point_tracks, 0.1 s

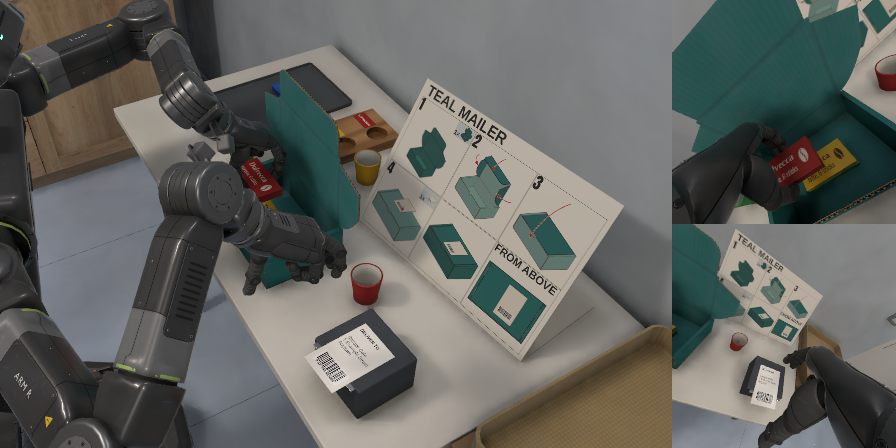R -59 70 964, -1 72 70, 94 -23 26, 96, tips 15 -12 123, 24 105 124, 6 106 125, -10 40 67, -21 39 60. L -143 -85 1318, -2 71 70, -87 34 -37, 44, tips 14 -17 124, 23 -76 125, 6 -76 125, -10 -43 56, -22 -42 51. Base. Camera 974, 1 -71 -70
0: (288.6, 210.4, 0.880)
1: (249.5, 286.4, 0.949)
2: (331.9, 264.8, 0.978)
3: (0.015, -0.012, 0.123)
4: (0.024, 0.105, 0.124)
5: (0.006, 0.106, 0.125)
6: (-0.010, 0.040, 0.067)
7: (-0.021, 0.039, 0.060)
10: (253.1, 123.8, 1.234)
11: (241.0, 182.2, 1.307)
12: (272.6, 171.3, 1.330)
13: (0.014, -0.017, 0.124)
14: (0.023, -0.076, 0.125)
15: (0.006, -0.076, 0.125)
16: (-0.010, -0.043, 0.056)
17: (-0.022, -0.042, 0.051)
base: (0.000, 0.000, 0.000)

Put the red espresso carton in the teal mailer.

0: (288.7, 210.7, 0.880)
1: (249.5, 286.6, 0.949)
2: (332.0, 265.1, 0.978)
5: (0.005, 0.106, 0.125)
6: (-0.010, 0.040, 0.066)
10: (264.4, 150.2, 1.230)
11: (255.4, 206.0, 1.305)
12: (279.7, 197.1, 1.324)
13: (0.016, -0.037, 0.120)
14: (0.022, -0.066, 0.123)
15: (0.006, -0.066, 0.122)
17: (-0.021, -0.041, 0.052)
